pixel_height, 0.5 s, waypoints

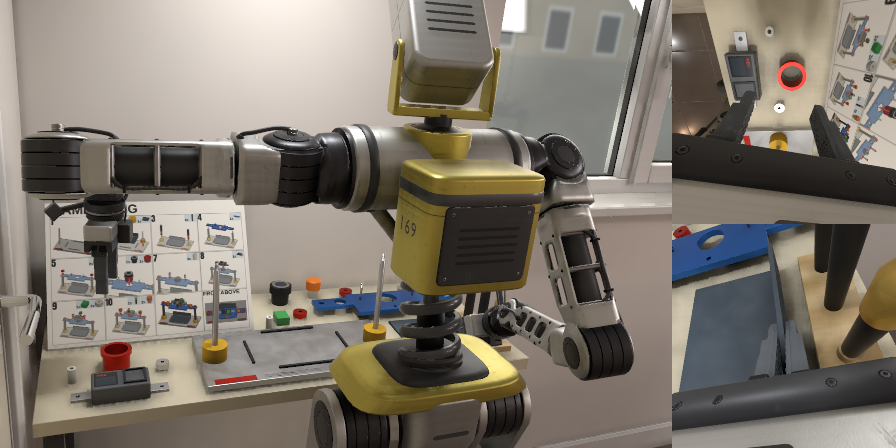R 349 639 1285, -27 57 78, 95 0 33, 6. L -382 477 1061, 0 100 0, -11 0 99, 62. Base. Camera 668, 2 30 95, 100 -8 0

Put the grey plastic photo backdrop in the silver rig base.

R464315069487493495494 B500500500
